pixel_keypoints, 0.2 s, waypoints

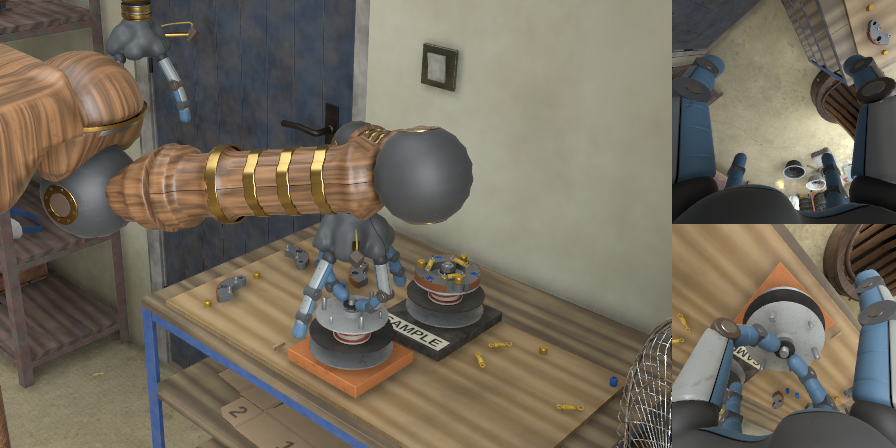R 28 135 1513, -2 90 43, -71 -32 63, 22, tips 0 -21 163, 121 0 175, 0 21 163, -122 0 174. L -400 -247 1862, -3 90 43, 87 24 -44, 195, tips 0 110 179, 110 0 179, 0 -110 179, -110 0 179. Camera 900, 2 -90 -43

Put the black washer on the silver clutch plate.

R518527502521627505509618498t500504498i500500500m499495497r500500500 L304236500
